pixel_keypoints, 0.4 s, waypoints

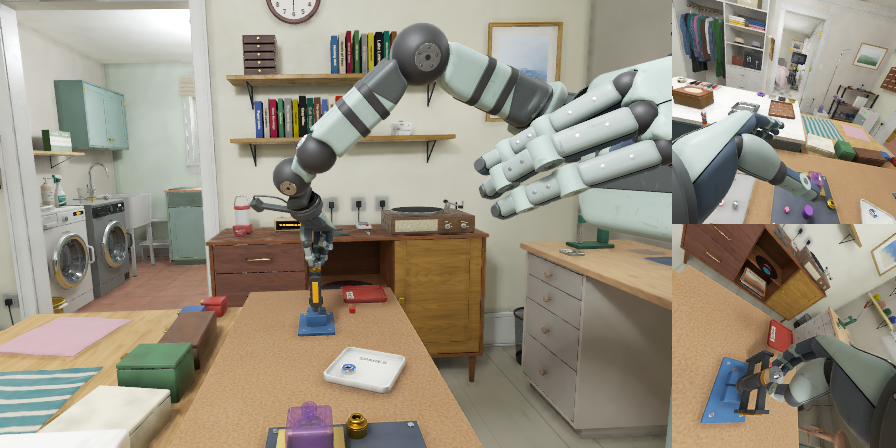R -43 76 855, 2 99 14, 45 -13 88, 17, tips 11 22 104, 21 53 106, 5 52 106, -8 36 47. L 133 -33 254, -41 37 83, 89 -4 46, 81, tips 13 10 103, 18 -89 104, 3 -89 105, -11 -90 102. Base. Camera 338, -2 -99 -14

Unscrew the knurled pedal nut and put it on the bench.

R475467498478555505475551489t501512497i497487496m500490496r500499501 L912191495 B500500500
